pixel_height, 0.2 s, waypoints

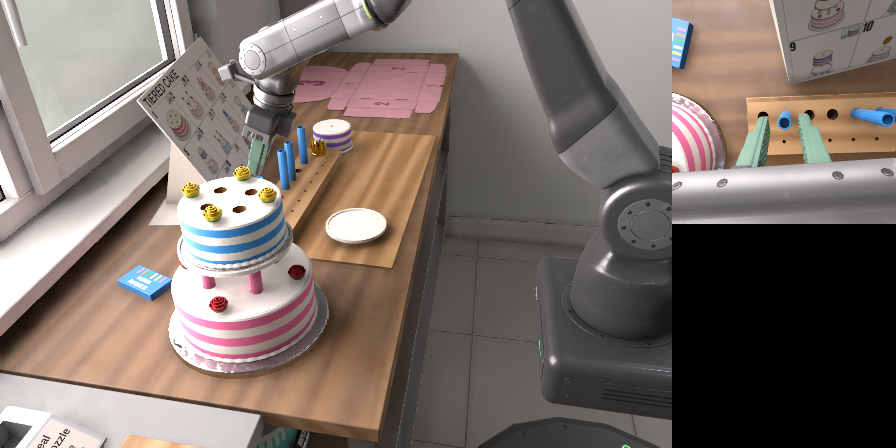R -170 463 954, -33 94 8, 23 0 97, 30. Base. Camera 612, -3 53 84, 100 6 0

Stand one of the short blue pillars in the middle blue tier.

R257170132 B500500500
